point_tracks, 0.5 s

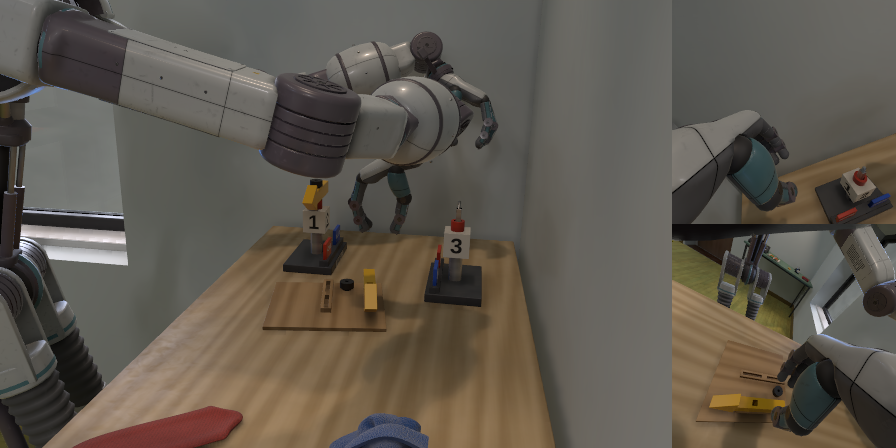R 90 -1 1275, 0 96 29, -92 -12 38, 42, tips 21 27 153, 34 89 155, 9 90 155. L 316 -205 1519, -8 99 -8, -98 -6 20, 41, tips 21 -28 153, 30 -88 154, 6 -89 154. Base. Camera 549, 0 -96 -29
0: (380.6, 164.1, 1.240)
1: (393.8, 224.1, 1.263)
2: (365.0, 220.5, 1.287)
3: (0.021, 0.027, 0.153)
4: (0.034, 0.089, 0.155)
5: (0.009, 0.090, 0.155)
10: (469.0, 89.7, 1.528)
11: (453.0, 137.8, 1.525)
12: (478.6, 138.7, 1.512)
13: (0.021, -0.028, 0.153)
14: (0.030, -0.088, 0.154)
15: (0.006, -0.089, 0.154)
base: (0.000, 0.000, 0.000)

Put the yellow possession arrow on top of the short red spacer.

0: (371.1, 203.3, 1.254)
1: (384.5, 260.2, 1.287)
2: (354.6, 259.6, 1.289)
10: (469.0, 89.7, 1.528)
11: (453.1, 137.8, 1.525)
12: (478.7, 138.7, 1.513)
13: (0.022, -0.028, 0.153)
